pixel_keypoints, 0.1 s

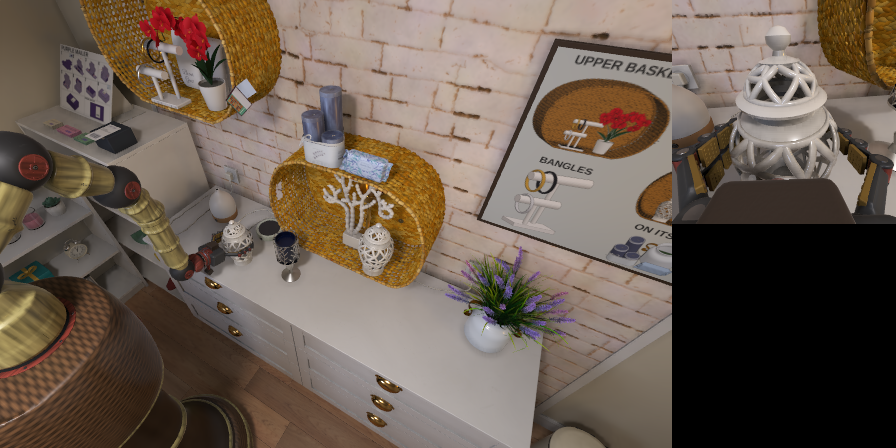R -404 63 1353, 53 -36 76, 83 39 -39, 123. Base. Camera 1113, 0 -71 -70

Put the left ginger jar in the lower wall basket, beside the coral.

R381531483393504482415523486
